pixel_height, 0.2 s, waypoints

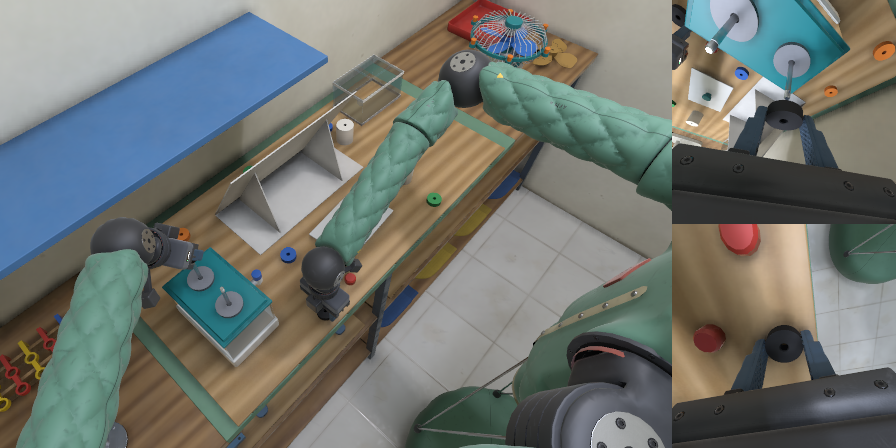R -27 996 432, 0 100 0, 76 0 -65, 41. L -298 748 446, 11 87 47, -97 0 24, 41. Base. Camera 1021, 0 82 57, 100 0 0

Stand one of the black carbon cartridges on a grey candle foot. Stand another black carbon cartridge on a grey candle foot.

R325309024500500500490 L187255259500500500490 B500500500
